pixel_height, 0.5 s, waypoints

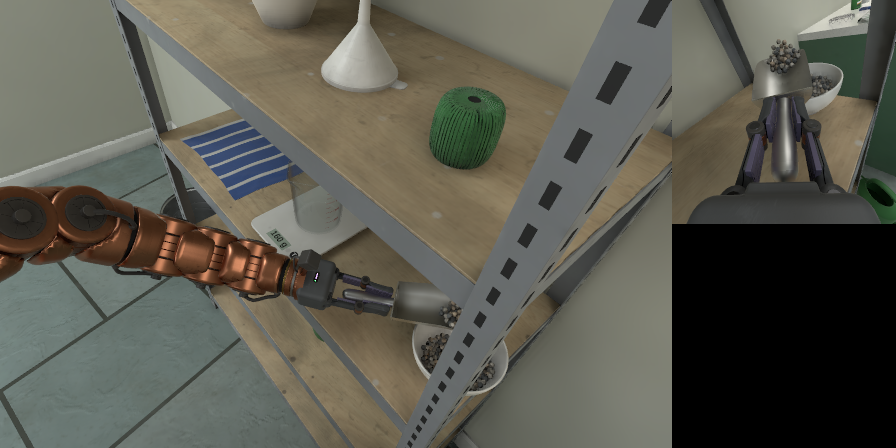R 94 564 366, 97 6 -24, -24 21 -95, 18. Camera 665, 3 73 69, 100 -4 0

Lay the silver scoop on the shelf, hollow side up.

R305217165499474501482
